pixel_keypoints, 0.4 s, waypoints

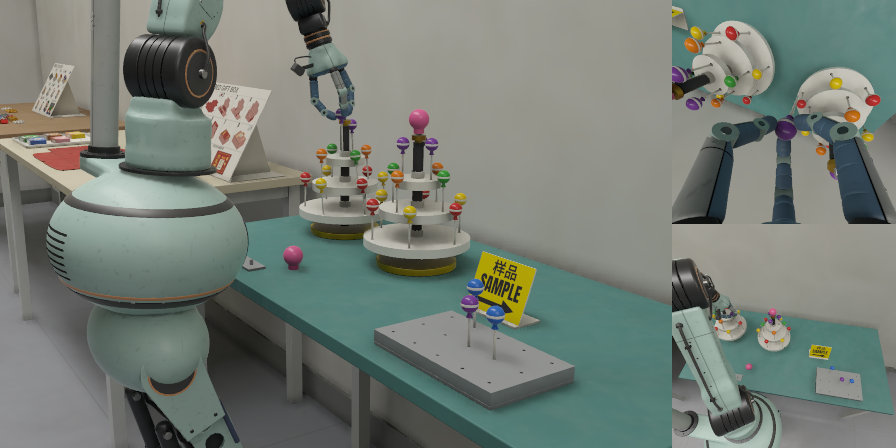R 13 -251 1777, 32 94 15, -27 -7 96, 21, tips 0 -17 146, 18 10 146, -15 8 146. Base. Camera 499, 0 -97 -24

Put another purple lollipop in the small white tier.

R496252544513326551509327542t500507497i491495496m509495496 B500500500
